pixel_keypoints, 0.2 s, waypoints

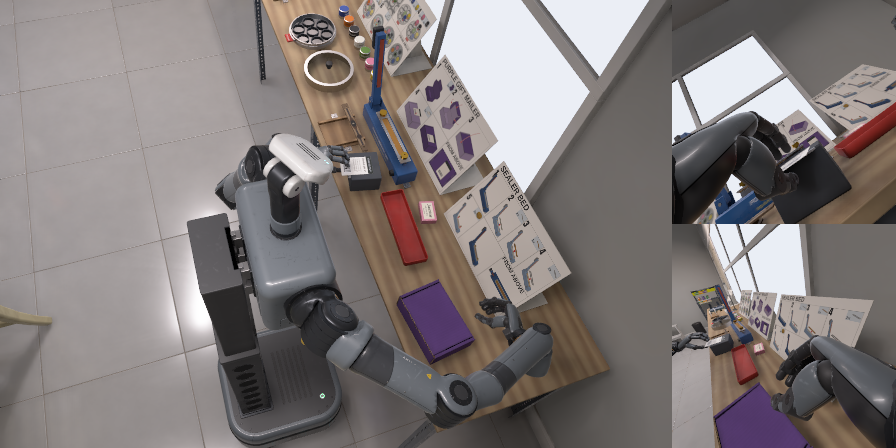R 416 247 1549, -66 -2 75, 53 -72 45, 20, tips 16 29 124, 25 64 125, 6 65 125, -14 65 121. L 22 -206 1948, 78 24 58, -62 45 65, 30, tips 17 -24 124, 26 -70 124, 6 -70 125, -15 -70 121. Base. Camera 2458, 6 -50 -86

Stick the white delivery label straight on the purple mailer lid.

R683637500t500500500i500500500m500500500r500500500 L478397501502417499508408503t500496500i500504500m500505500r500505500
